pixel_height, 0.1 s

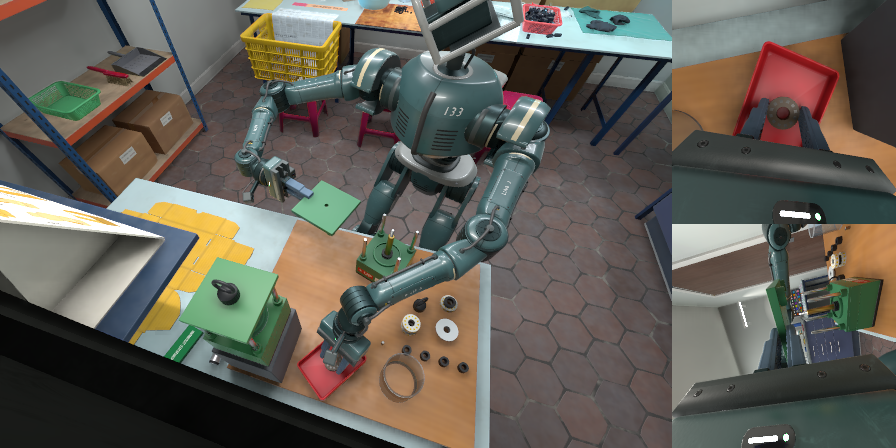R -75 568 496, 81 1 -58, -1 100 0, 9. L -16 776 159, -26 91 -31, -74 1 67, 42. Base. Camera 816, -1 81 59, 100 1 0

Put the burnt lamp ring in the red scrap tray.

R307195248500500500491 L332360036500500499515 B500500500
